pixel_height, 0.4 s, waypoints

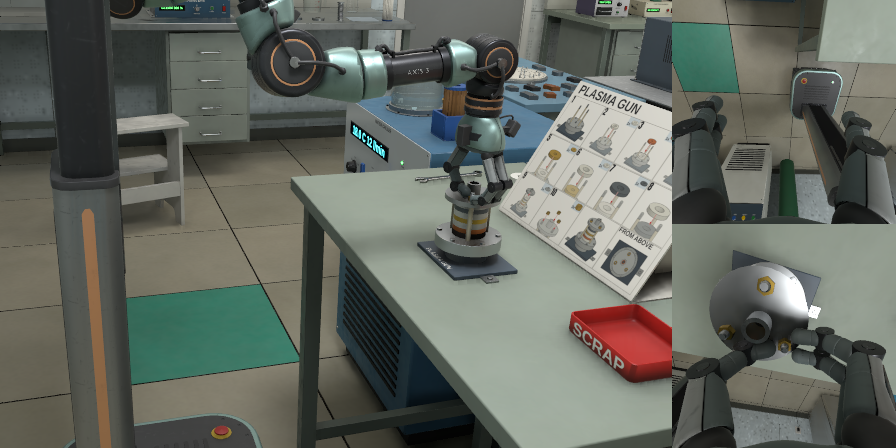R 245 433 1210, 0 100 0, 60 0 -80, 15, tips 0 -17 129, 12 15 131, -12 15 131. L -149 329 1729, 0 100 0, 30 0 -95, 126, tips 0 75 145, 12 -74 147, -12 -74 147. Base. Camera 554, 2 37 93, 100 -4 0

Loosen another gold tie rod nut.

R471200121500500500490t500505500i500495500m500495500 L261068225 B500500500
